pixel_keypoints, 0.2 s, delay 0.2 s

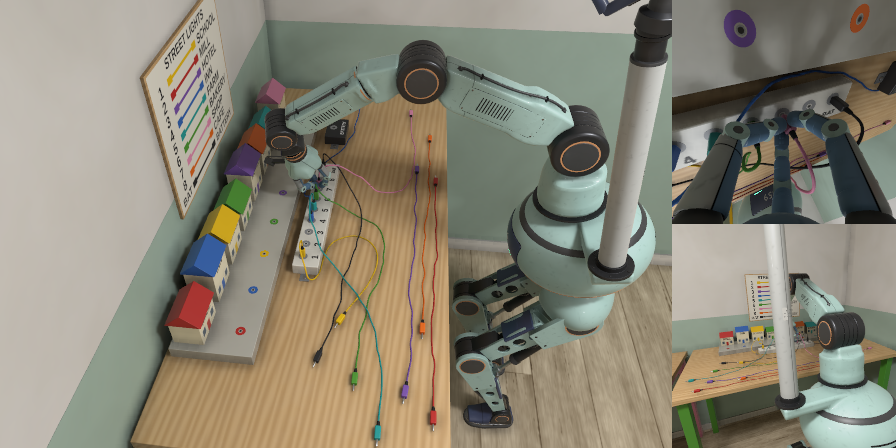R -53 -110 1523, 30 43 85, 60 -78 18, 6, tips 0 -5 144, 13 5 146, -13 4 146. Base. Camera 1790, -2 -72 -69

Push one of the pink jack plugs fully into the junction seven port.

R476383511476442496486429506t500487503i504505500m496505500 B500500500
